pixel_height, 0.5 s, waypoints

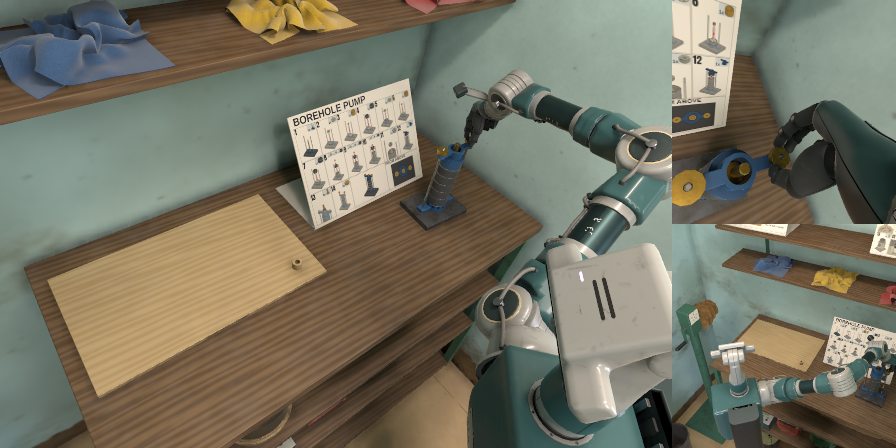R 429 649 960, 0 100 -1, 15 1 99, 20, tips 15 30 124, 23 64 124, 6 66 124, -10 41 60, -21 40 55. Base. Camera 886, 8 72 69, 99 -12 0

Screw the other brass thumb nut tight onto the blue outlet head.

R469138236501627500485t501519493i499492498m499491497r499501497l500501496 B500500500
